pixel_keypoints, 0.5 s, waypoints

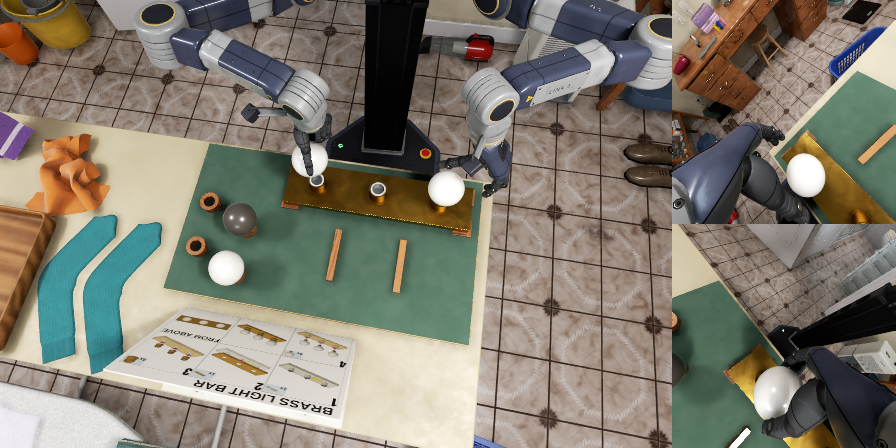R -57 -148 944, 8 70 71, -5 -71 70, 73, tips 16 2 125, 24 90 125, 6 90 125, -10 42 56, -22 41 51. L 267 -96 884, -32 20 93, -87 -44 -21, 96, tips 15 11 123, 24 -104 124, 7 -104 125, -10 -41 66, -21 -39 59. Base. Camera 1895, -6 -33 -94

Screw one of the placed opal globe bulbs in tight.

R464338532478422536473392524t500530498i499484500m500486498r499501500l500501500 L661400510598408506643445510t500500500i500500500m500500500r500500499l500500499 B500500500
